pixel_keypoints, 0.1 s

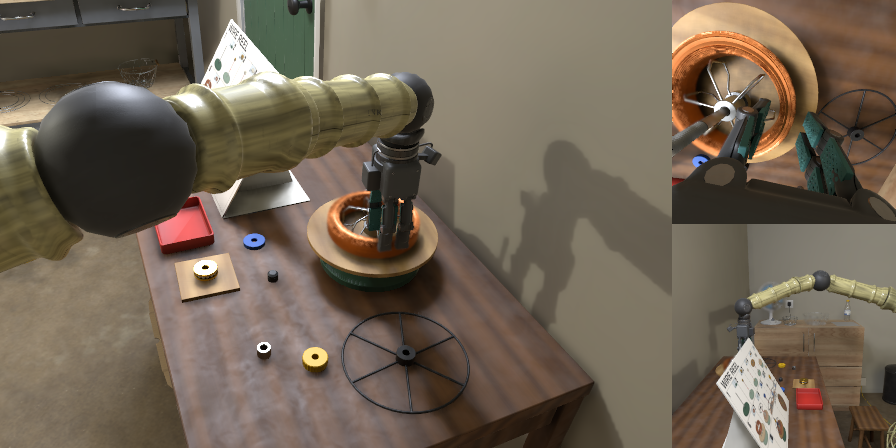R 87 10 955, -4 80 60, 25 59 -77, 46. Camera 697, 4 -80 -60

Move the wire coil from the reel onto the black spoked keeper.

R556433514543504513555539514
